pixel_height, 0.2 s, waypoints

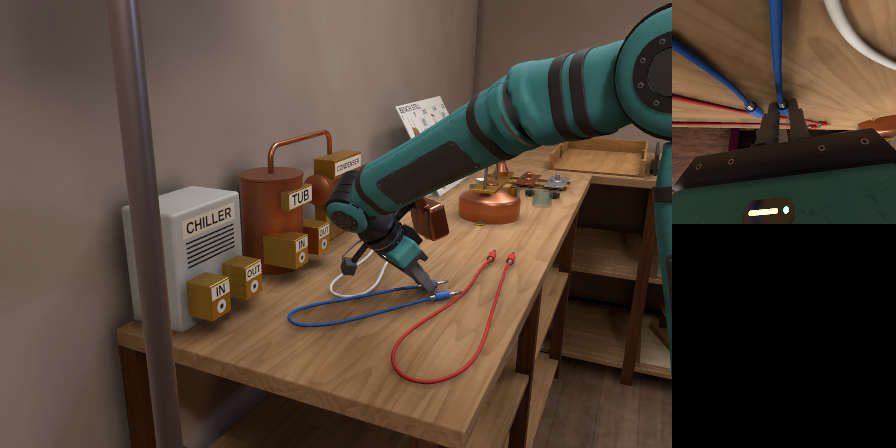R 162 423 1005, 59 76 26, -41 0 91, 14. Camera 443, 0 29 96, 100 1 0

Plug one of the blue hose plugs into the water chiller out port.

R418268049500476500486
